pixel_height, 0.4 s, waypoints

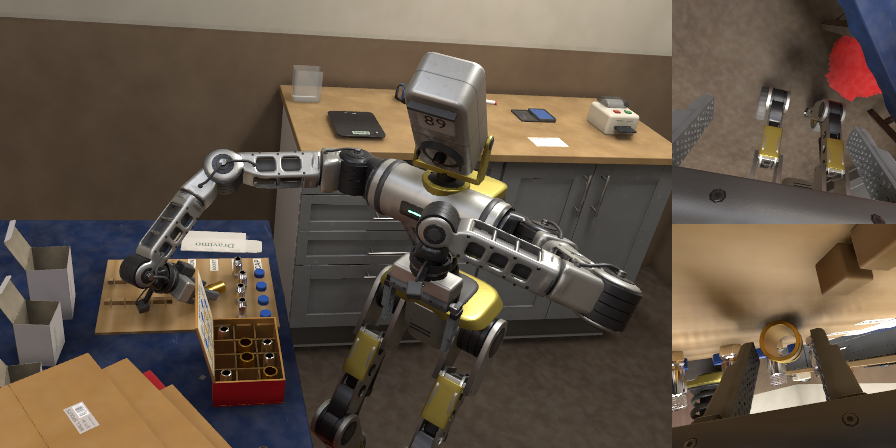R -200 964 1288, 60 57 56, -69 0 73, 44. L 220 732 923, 0 100 0, -80 0 59, 110. Base. Camera 995, 5 50 86, 99 -11 0

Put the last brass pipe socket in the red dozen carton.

R206291026500499500460 L415326263 B499500500
